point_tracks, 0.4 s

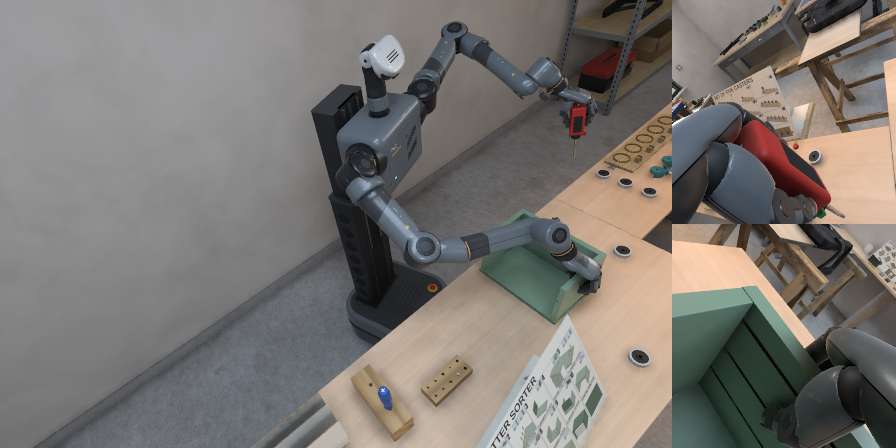R 719 173 1155, 20 69 69, 83 25 -49, 8, tips 23 36 122, 25 64 125, 6 57 123, -13 55 119. L 819 -349 1329, 33 70 64, -89 1 46, 35, tips 26 -22 123, 26 -73 125, 6 -73 124, -14 -66 121. Base. Camera 1187, -20 -69 -69
0: (588.2, 255.7, 1.072)
1: (572.8, 280.0, 1.162)
2: (583.7, 283.0, 1.148)
3: (0.023, 0.036, 0.122)
4: (0.025, 0.064, 0.125)
5: (0.006, 0.057, 0.123)
6: (-0.013, 0.055, 0.119)
10: (578.1, 88.1, 1.253)
11: (566.4, 121.5, 1.342)
12: (585.3, 119.4, 1.317)
13: (0.026, -0.022, 0.123)
14: (0.026, -0.073, 0.125)
15: (0.006, -0.073, 0.124)
16: (-0.014, -0.066, 0.121)
base: (0.000, 0.000, 0.000)

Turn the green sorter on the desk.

0: (590.7, 246.8, 1.089)
1: (576.8, 272.4, 1.176)
2: (584.5, 273.0, 1.169)
3: (0.022, 0.077, 0.097)
4: (0.022, 0.033, 0.110)
5: (0.006, 0.049, 0.119)
6: (-0.013, 0.053, 0.119)
10: (577.9, 87.7, 1.252)
11: (568.8, 120.8, 1.338)
12: (582.5, 119.3, 1.320)
13: (0.028, -0.068, 0.102)
14: (0.023, -0.041, 0.114)
15: (0.006, -0.058, 0.119)
